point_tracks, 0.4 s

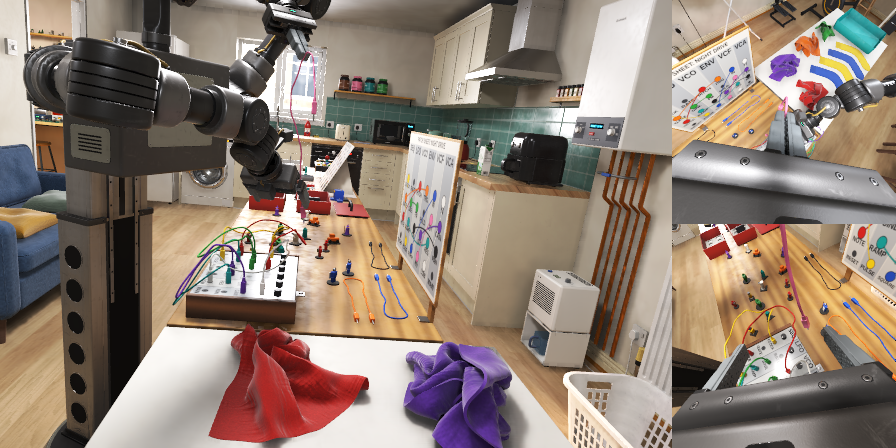R -123 -56 1032, 13 43 89, 97 15 -21, 104. L -72 -373 1000, 34 86 -38, -80 6 -59, 2. Base. Camera 1215, 10 -97 -23
0: (266.4, 169.4, 0.925)
1: (254.9, 194.4, 1.046)
2: (306.7, 201.8, 1.019)
10: (285.2, 14.9, 1.046)
11: (297.5, 51.5, 0.993)
12: (306.1, 53.1, 1.006)
base: (0.000, 0.000, 0.000)

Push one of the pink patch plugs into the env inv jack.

0: (266.5, 169.5, 0.925)
1: (254.9, 194.5, 1.045)
2: (306.8, 201.8, 1.019)
10: (285.3, 14.9, 1.046)
11: (298.0, 51.6, 0.994)
12: (305.7, 53.1, 1.006)
